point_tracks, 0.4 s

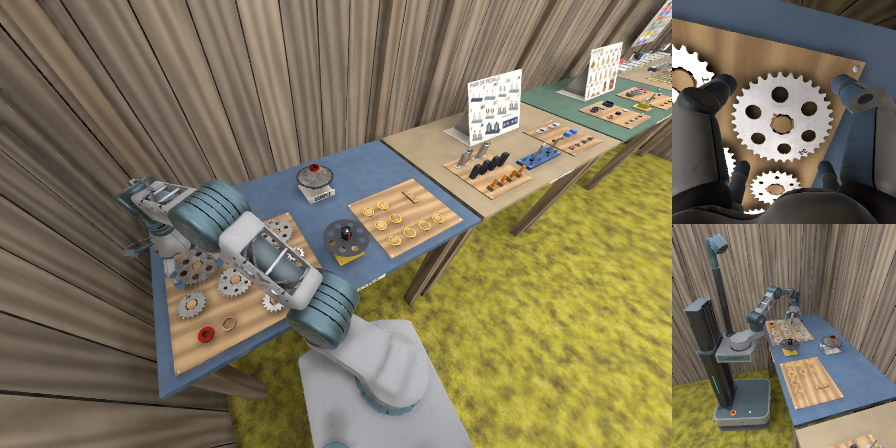R -452 114 736, 0 65 76, 7 -76 64, 151, tips 0 -85 158, 85 0 158, 0 85 158, -85 0 158. Base. Camera 673, 0 -65 -76
0: (171.9, 236.2, 0.644)
1: (178.7, 284.1, 0.681)
2: (203.9, 237.4, 0.791)
3: (0.000, -0.085, 0.158)
4: (0.085, 0.000, 0.158)
5: (0.000, 0.085, 0.158)
6: (-0.085, 0.000, 0.158)
base: (0.000, 0.000, 0.000)

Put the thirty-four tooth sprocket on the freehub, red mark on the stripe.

0: (173.5, 238.1, 0.649)
1: (180.2, 285.6, 0.686)
2: (205.0, 238.9, 0.796)
